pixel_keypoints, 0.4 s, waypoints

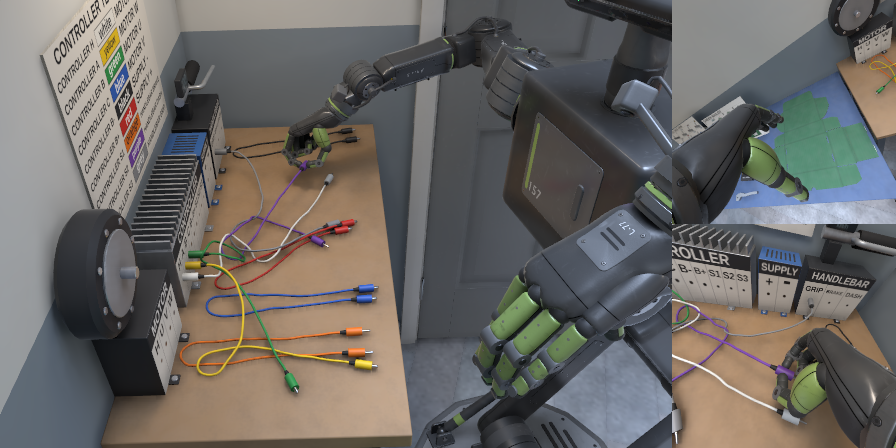R -68 -115 1306, -10 97 24, -96 -16 25, 1, tips 18 35 106, 18 57 109, 7 45 62, -10 43 56, -22 42 51. L 179 100 511, 2 78 63, 96 -18 19, 96, tips 15 12 123, 21 -106 124, 4 -106 125, -13 -107 122, -28 -104 102. Base. Camera 1634, -2 -78 -63

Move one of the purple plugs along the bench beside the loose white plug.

R468358531470442531463441528t502513493i503488492m500500500r500500500l500500500 L745511500t500500500 B500500500
